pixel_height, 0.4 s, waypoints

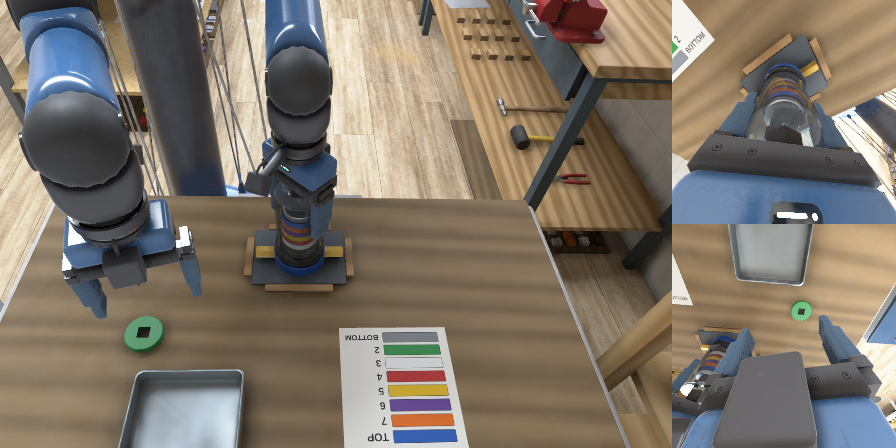R -190 479 297, 0 100 0, -95 0 -30, 94. L -25 530 473, 0 100 -1, -75 0 66, 72. Base. Camera 653, 4 76 65, 100 -6 0

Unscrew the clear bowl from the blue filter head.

R147291174 L299212123500429500515 B500500500
